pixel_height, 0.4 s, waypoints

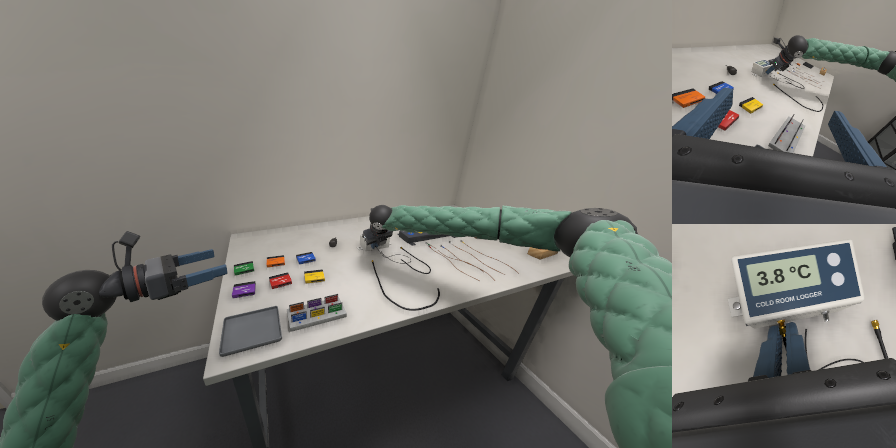R 167 484 851, 3 84 54, 93 -22 30, 7. L -281 296 441, 77 8 63, 64 -14 -76, 110. Camera 523, 0 41 91, 100 0 0

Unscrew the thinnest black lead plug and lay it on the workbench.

R373245035518499441493 L213261227500500500500
